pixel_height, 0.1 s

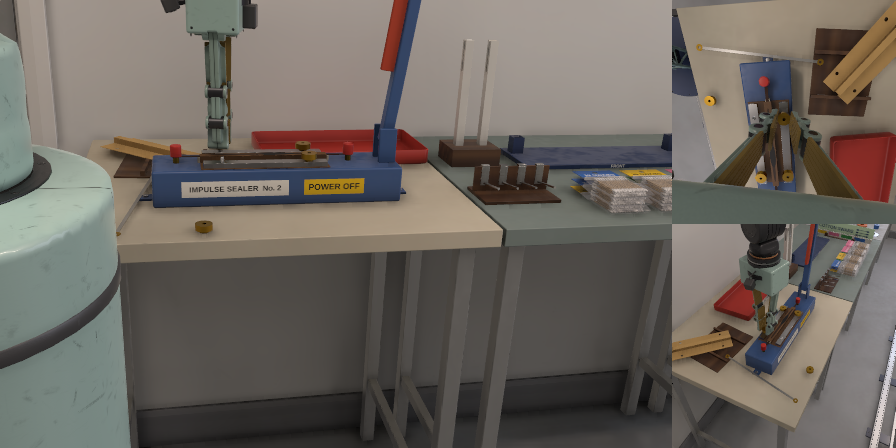R -179 305 1201, 0 100 0, 0 0 100, 23. Base. Camera 408, 2 36 93, 100 -4 0

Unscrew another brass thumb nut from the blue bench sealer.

R219129105500500500489 B500500500
